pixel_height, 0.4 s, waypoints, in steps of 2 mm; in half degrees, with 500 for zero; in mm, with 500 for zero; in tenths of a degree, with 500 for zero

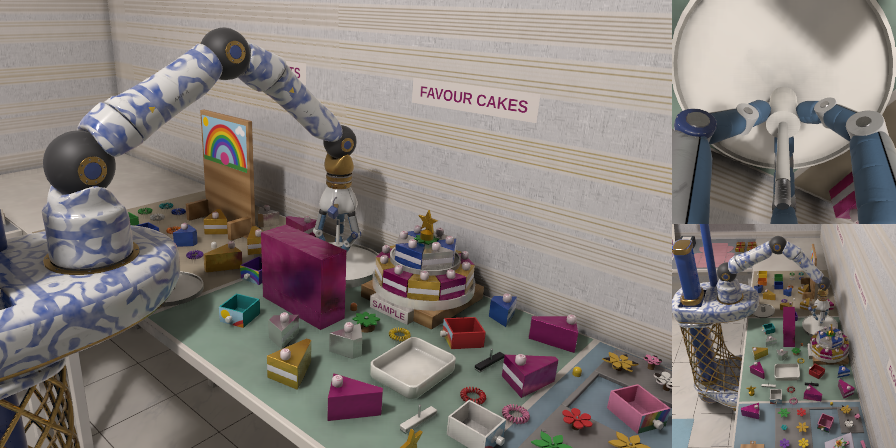R 15 553 1293, 0 100 0, -79 0 62, 23, tips 0 -21 145, 17 10 145, -15 9 144. Base. Camera 1391, 1 36 93, 100 -2 0

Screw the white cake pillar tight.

R337245418500606500485t500509496i487492493m509494495 B500500500
